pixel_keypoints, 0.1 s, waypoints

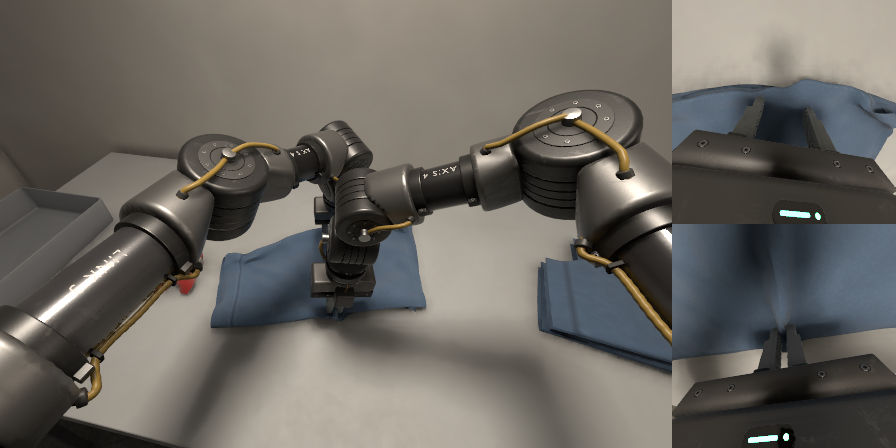R -2 164 647, -13 67 73, 99 2 16, 9. L 8 18 799, 0 51 86, 100 -3 2, 54. Base. Head 5 42. Camera 577, 0 -74 -67

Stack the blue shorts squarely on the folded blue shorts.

R507571501492620501503620500 L503468500515509500488510500 B500500500 E499501
